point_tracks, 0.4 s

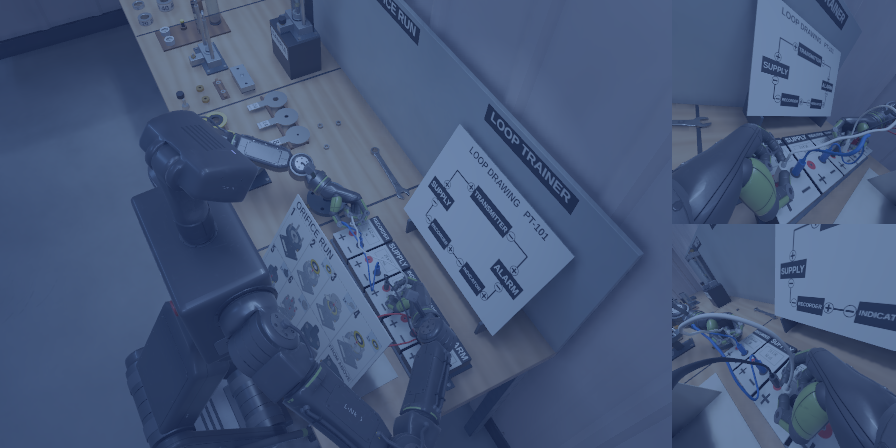R 135 174 1365, -68 5 74, 56 -61 56, 2, tips 16 35 106, 22 57 108, 7 46 61, -10 44 55, -22 42 50. L 48 13 1473, 21 97 -8, -98 21 -6, 1, tips 16 -34 107, 19 -57 107, 7 -45 62, -10 -43 56, -22 -42 51. Base. Camera 1294, -1 -57 -82
0: (427.9, 295.5, 1.277)
1: (387.0, 296.3, 1.359)
2: (391.4, 290.3, 1.371)
3: (0.016, 0.035, 0.106)
4: (0.022, 0.057, 0.108)
5: (0.007, 0.046, 0.061)
6: (-0.010, 0.044, 0.055)
7: (-0.022, 0.042, 0.050)
10: (343.5, 184.3, 1.482)
11: (349.0, 228.5, 1.472)
12: (356.8, 226.9, 1.473)
13: (0.016, -0.034, 0.107)
14: (0.019, -0.057, 0.107)
15: (0.007, -0.045, 0.062)
16: (-0.010, -0.043, 0.056)
17: (-0.022, -0.042, 0.051)
base: (0.000, 0.000, 0.000)

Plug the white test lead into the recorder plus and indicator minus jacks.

0: (428.0, 296.0, 1.280)
1: (387.4, 296.5, 1.363)
2: (391.4, 291.0, 1.374)
3: (0.018, 0.047, 0.100)
4: (0.021, 0.045, 0.099)
5: (0.007, 0.046, 0.062)
6: (-0.010, 0.044, 0.054)
10: (343.5, 184.2, 1.483)
11: (349.3, 228.4, 1.473)
12: (356.6, 226.9, 1.474)
13: (0.019, -0.059, 0.090)
14: (0.024, -0.035, 0.089)
17: (-0.021, -0.042, 0.051)
